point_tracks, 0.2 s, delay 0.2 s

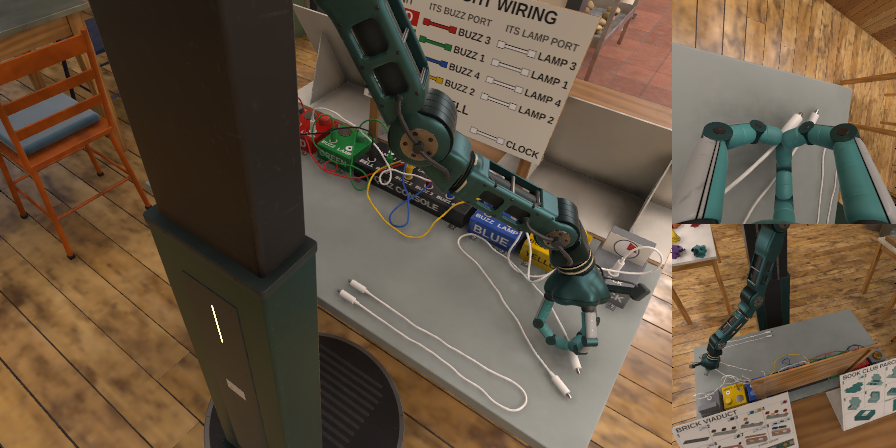R 405 218 855, 1 98 20, -85 11 -52, 2, tips 0 -11 136, 5 3 134, -9 5 136. Base. Camera 781, 1 -71 -70
0: (575.9, 283.2, 0.832)
1: (573.9, 348.3, 0.861)
2: (566.3, 351.4, 0.850)
3: (0.000, -0.011, 0.136)
4: (0.005, 0.003, 0.134)
5: (-0.009, 0.005, 0.136)
base: (0.000, 0.000, 0.000)

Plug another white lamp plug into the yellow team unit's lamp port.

0: (579.3, 277.2, 0.829)
1: (575.8, 340.9, 0.864)
2: (568.5, 343.9, 0.854)
3: (0.000, -0.002, 0.130)
4: (-0.003, -0.002, 0.128)
5: (0.003, -0.002, 0.127)
